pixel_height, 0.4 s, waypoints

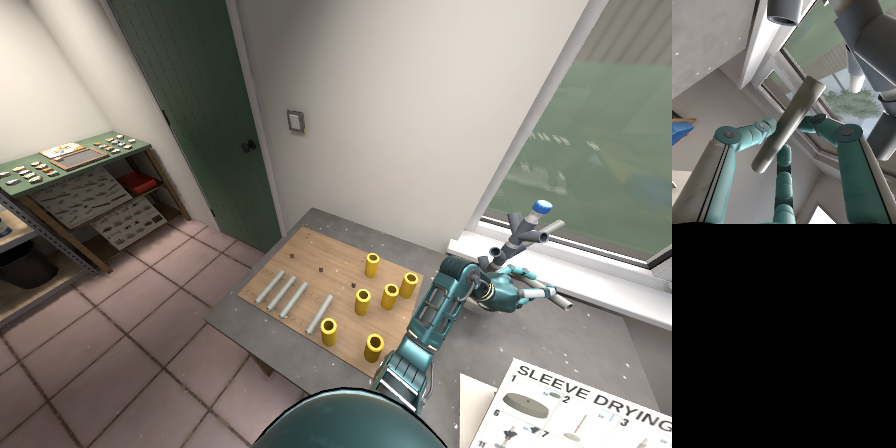R 509 504 305, 99 4 14, -1 -94 33, 31, tips 0 -19 154, 23 13 152, -23 13 153. Base. Head 8 43. Camera 731, 0 68 73, 100 0 0

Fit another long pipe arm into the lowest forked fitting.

R530291187481490503485t500521490i492496497m506497498 B500500500 E500500
